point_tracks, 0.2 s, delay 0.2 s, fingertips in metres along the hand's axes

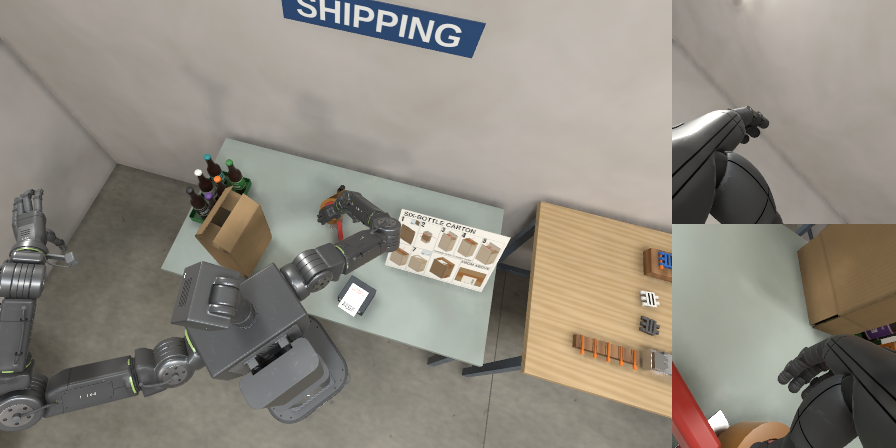R -23 -19 1676, 3 16 99, -93 36 -3, 53, tips 13 7 104, 17 72 105, 4 73 105, -11 73 102, -23 74 91. L -671 -10 927, -19 -16 97, 27 94 21, 81, tips 12 32 89, 17 -110 90, 3 -110 91, -11 -111 88, -26 -104 71. Base. Camera 2370, 0 -40 -91
0: (328.5, 213.3, 1.558)
1: (337.7, 215.5, 1.677)
2: (321.8, 221.6, 1.675)
3 thumb: (0.013, 0.007, 0.104)
4 index: (0.017, 0.072, 0.105)
5 middle: (0.004, 0.073, 0.105)
6 ring: (-0.011, 0.073, 0.102)
7 little: (-0.023, 0.074, 0.091)
10: (23.4, 227.2, 0.811)
11: (61.7, 238.3, 0.938)
12: (43.6, 198.5, 0.917)
13 thumb: (0.012, 0.032, 0.089)
14 index: (0.017, -0.110, 0.090)
15 middle: (0.003, -0.110, 0.091)
16 ring: (-0.011, -0.111, 0.088)
17 little: (-0.026, -0.104, 0.071)
base: (0.000, 0.000, 0.000)

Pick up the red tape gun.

0: (338.9, 216.4, 1.567)
1: (347.0, 227.2, 1.679)
2: (330.1, 228.9, 1.676)
3 thumb: (0.013, 0.006, 0.104)
6 ring: (-0.011, 0.072, 0.102)
10: (23.4, 227.3, 0.811)
11: (61.7, 238.4, 0.937)
12: (43.6, 198.6, 0.916)
13 thumb: (0.013, 0.032, 0.088)
14 index: (0.018, -0.110, 0.089)
16 ring: (-0.010, -0.111, 0.088)
17 little: (-0.026, -0.105, 0.070)
